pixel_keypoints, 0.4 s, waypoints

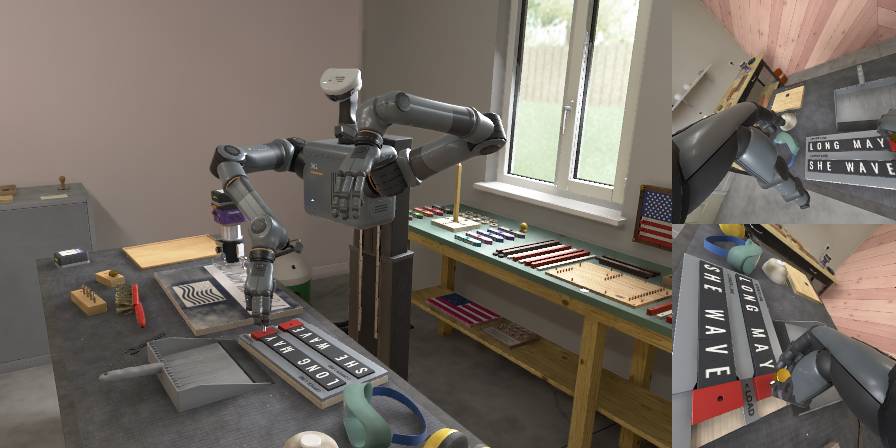R -176 231 1417, 0 96 27, -10 26 -96, 18, tips 17 28 123, 25 62 125, 6 63 125, -14 43 56. L 33 -39 1271, -1 97 26, 38 -24 89, 96, tips 17 13 122, 29 -106 123, 6 -107 125, -18 -107 121. Base. Camera 674, 1 -96 -27

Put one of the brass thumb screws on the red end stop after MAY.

R427572501430638496428643506t501513497i499493498m500494498r500500500 L514392500 B500500500
